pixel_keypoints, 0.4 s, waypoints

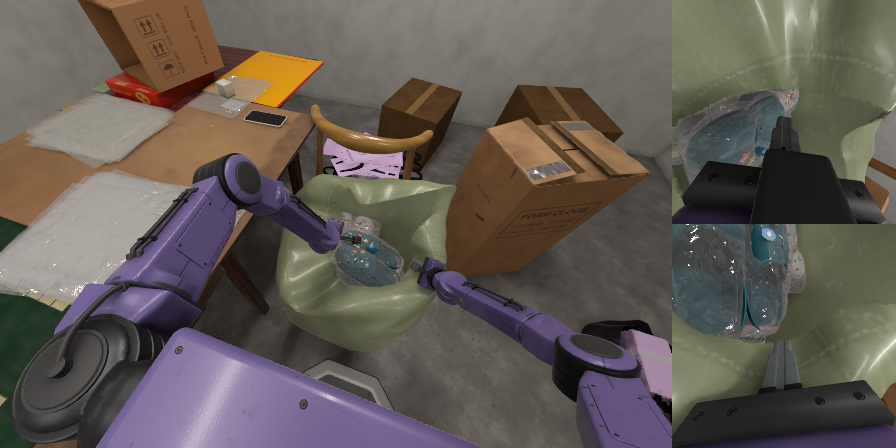R 298 149 919, -18 -17 97, 30 -95 -11, 0. L 8 28 920, 21 -6 98, 33 -93 -12, 0. Camera 1320, 0 -59 -81

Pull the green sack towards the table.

R601572504581561505584550503 L500509493507501494505508494
